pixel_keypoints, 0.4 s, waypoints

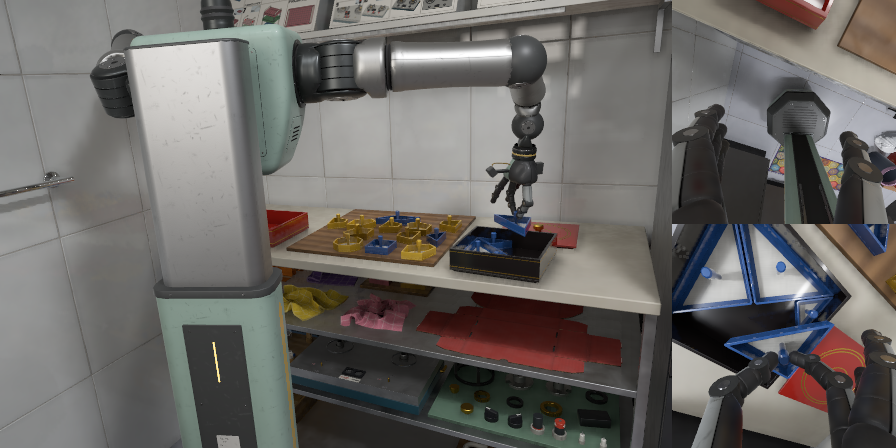R 491 -36 1340, 3 92 39, -19 -38 91, 10, tips 0 -15 145, 23 89 139, 0 13 146, -23 89 139. L -290 -38 1427, 7 96 27, 98 -2 -20, 126, tips 0 76 145, 23 -74 147, 0 -74 147, -23 -74 147. Base. Camera 495, -7 -96 -27

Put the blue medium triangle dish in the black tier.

R704421483700488487697483480t500504499i500500500m500495498r500500500 L394418500 B500500500
